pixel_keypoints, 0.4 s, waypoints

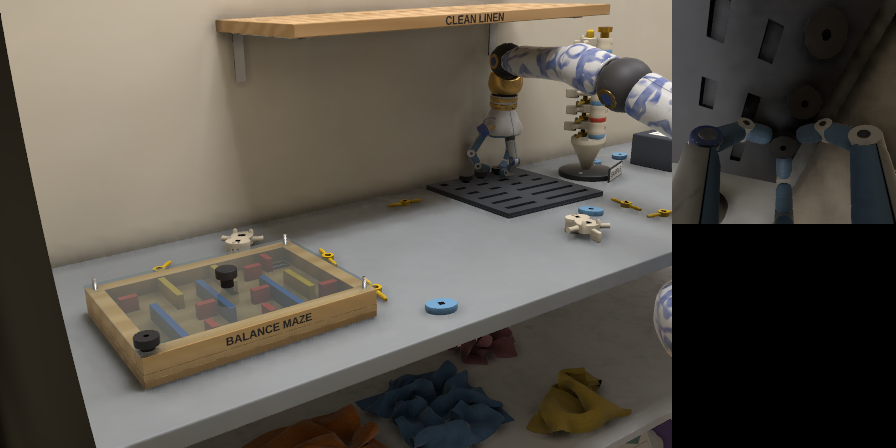R 366 -116 1642, -1 93 36, -38 -34 86, 30, tips 0 -23 133, 20 12 132, -19 11 133. Base. Camera 433, -3 -95 -32

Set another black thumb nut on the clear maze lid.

R664345500663425505655419495t500501499i496498499m505497499 B500500500
